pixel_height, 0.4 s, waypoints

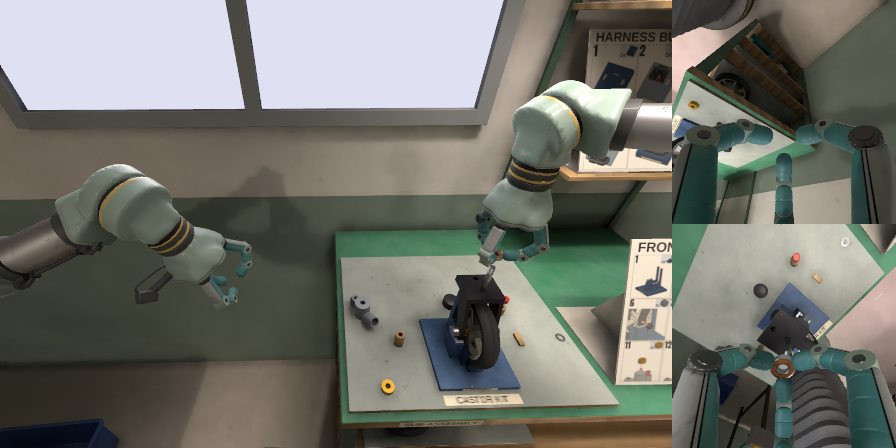R 283 349 372, 1 100 0, 17 0 -98, 21, tips 0 -20 132, 16 8 132, -16 9 132. L -191 410 364, 30 92 25, -94 23 27, 28, tips 0 22 133, 19 -11 133, -19 -11 132. Base. Camera 613, 0 60 80, 100 0 0

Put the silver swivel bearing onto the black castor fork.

R495263257500499501485t500503499i496498498m504498498 L234283202500500500501t500500500i500500500m500500500 B500500500
